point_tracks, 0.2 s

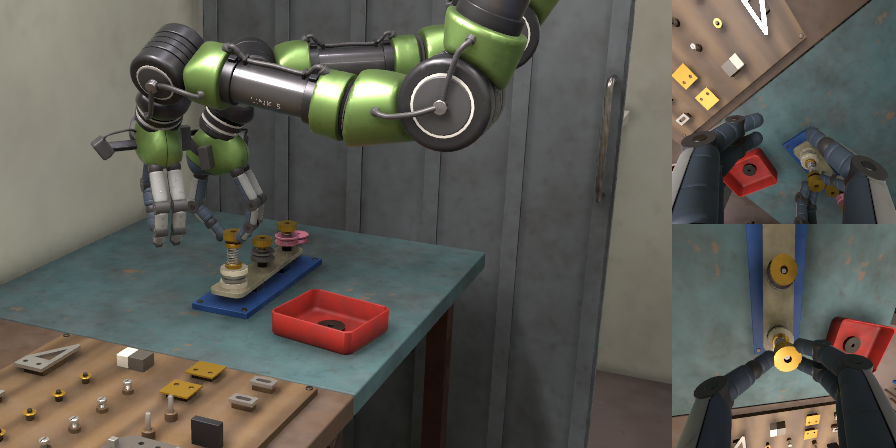R -151 9 1452, 14 96 26, 95 -6 -31, 19, tips 0 -17 143, 12 19 146, -12 19 146. L -230 4 1328, -2 95 30, -41 -28 87, 46, tips 0 32 146, 12 -31 146, -12 -31 147. Base. Camera 560, 2 -95 -30
0: (215.4, 148.0, 1.421)
1: (217.7, 230.3, 1.458)
2: (242.4, 228.8, 1.446)
3: (0.000, -0.017, 0.143)
4: (0.012, 0.019, 0.146)
5: (-0.012, 0.019, 0.146)
10: (156.7, 136.2, 1.292)
11: (153.2, 218.8, 1.356)
12: (166.2, 233.0, 1.300)
13: (0.000, 0.032, 0.146)
14: (0.012, -0.031, 0.146)
15: (-0.012, -0.031, 0.147)
base: (0.000, 0.000, 0.000)

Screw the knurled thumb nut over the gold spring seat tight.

0: (216.5, 146.0, 1.425)
1: (223.5, 228.2, 1.458)
2: (237.3, 228.0, 1.446)
3: (0.000, 0.017, 0.122)
4: (0.012, -0.012, 0.131)
5: (-0.012, -0.014, 0.129)
10: (156.9, 136.1, 1.292)
11: (153.4, 218.8, 1.356)
12: (166.4, 233.0, 1.300)
13: (0.000, 0.032, 0.145)
